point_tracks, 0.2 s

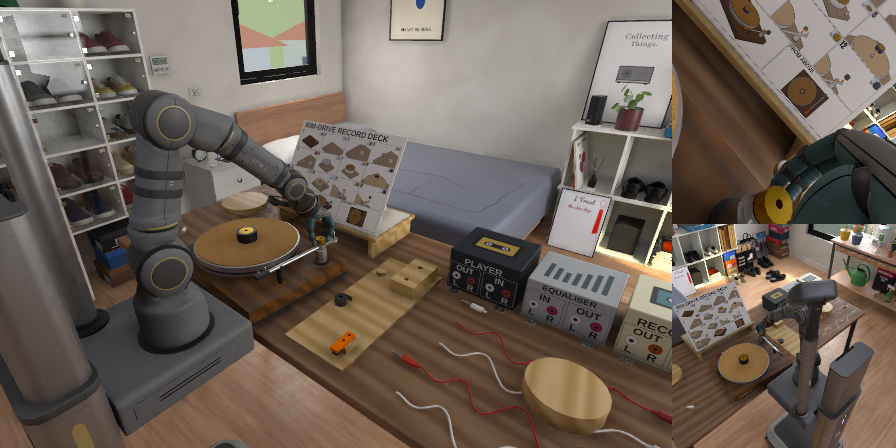R -43 40 1077, 1 90 43, 65 -33 68, 29, tips 13 18 104, 18 60 105, 4 60 105. Base. Camera 1417, -2 -90 -44
0: (317.5, 196.1, 1.026)
1: (312.5, 241.4, 1.060)
2: (325.0, 234.9, 1.094)
3: (0.013, 0.018, 0.104)
4: (0.018, 0.060, 0.105)
5: (0.004, 0.060, 0.105)
base: (0.000, 0.000, 0.000)

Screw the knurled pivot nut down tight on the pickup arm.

0: (317.7, 195.7, 1.025)
1: (315.5, 241.8, 1.056)
2: (322.4, 233.8, 1.097)
3: (0.012, 0.019, 0.104)
5: (0.004, 0.059, 0.105)
